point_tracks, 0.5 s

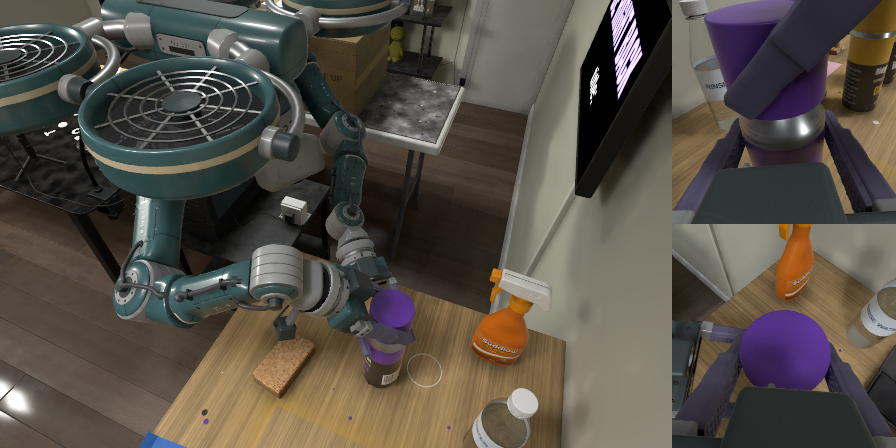R 88 139 619, 69 36 63, 25 70 -67, 63. L 83 190 661, 29 85 -43, -95 22 -21, 65. Camera 736, 0 -69 -72
0: (339.6, 295.9, 0.543)
1: (384.5, 292.9, 0.647)
2: (403.7, 340.0, 0.592)
10: (362.5, 273.4, 0.713)
11: (361.9, 348.5, 0.652)
12: (410.7, 333.7, 0.670)

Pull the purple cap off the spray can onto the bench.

0: (339.7, 281.5, 0.519)
1: (387.5, 283.2, 0.619)
2: (405.4, 325.3, 0.570)
10: (362.7, 273.4, 0.713)
11: (364.9, 347.6, 0.653)
12: (408.0, 334.6, 0.669)
